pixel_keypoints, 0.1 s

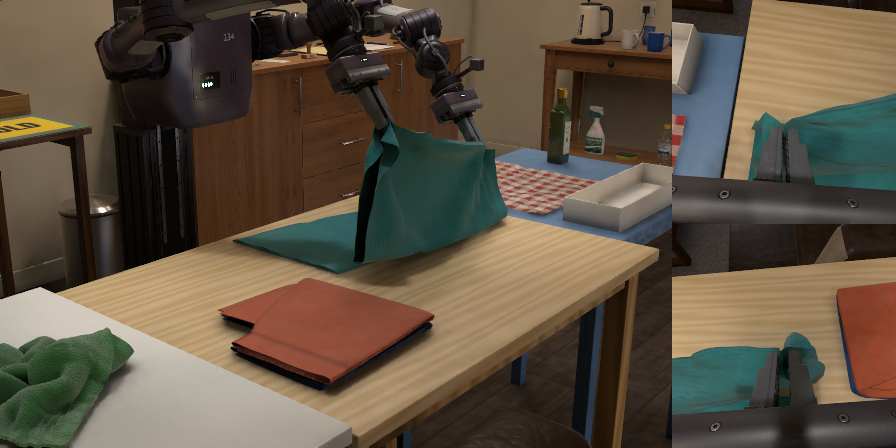R 82 -180 1551, 45 89 -13, -66 23 -72, 9. L 296 -163 1864, 45 89 -13, -66 23 -72, 3. Base. Camera 582, -1 -95 -30

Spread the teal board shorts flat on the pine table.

R515256500550342499542346501 L613308500638383501642381499 B500500500
